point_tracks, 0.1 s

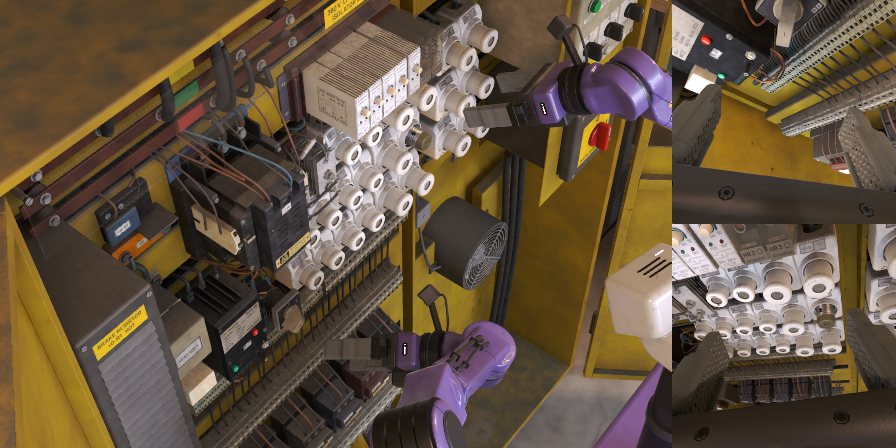R 220 -177 1442, -75 2 66, 54 -55 63, 94. L 15 195 1510, -93 5 36, 36 28 89, 94. Camera 2351, -6 -66 -75
0: (566.0, 89.8, 1.363)
1: (471.5, 117.8, 1.406)
2: (507.3, 80.0, 1.479)
10: (422.4, 353.8, 1.466)
11: (358.0, 360.5, 1.560)
12: (330.8, 347.7, 1.459)

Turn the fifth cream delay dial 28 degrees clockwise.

done
